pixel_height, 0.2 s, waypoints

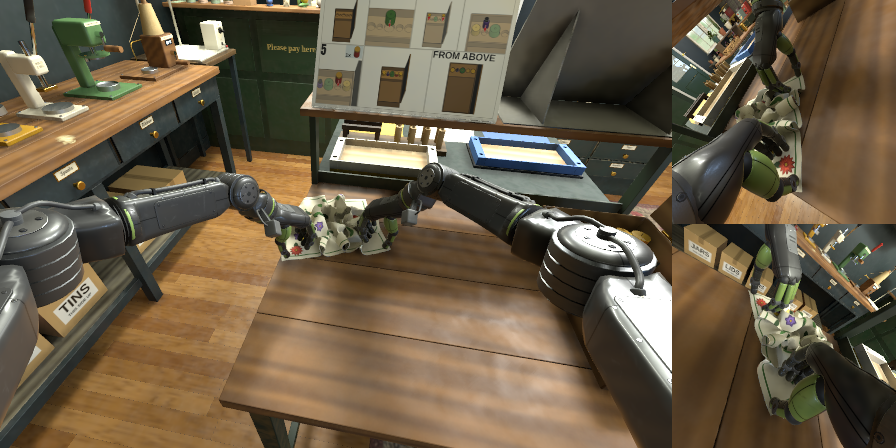R 108 518 552, 0 100 1, -87 0 50, 33, tips 15 23 125, 21 71 125, 4 71 125, -12 71 122, -28 73 109. L -83 518 521, 0 100 1, -81 0 -59, 36, tips 15 -21 124, 21 -72 125, 4 -73 125, -13 -73 122, -28 -75 109. Base. Head 0 40. Camera 537, 1 65 76, 100 -2 0

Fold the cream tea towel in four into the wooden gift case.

R375240015500500500499t500500500i500500500m500499500r500501500l500500500 L296249015500500500501t500500500i500500500m500500500r500500500 B500500500
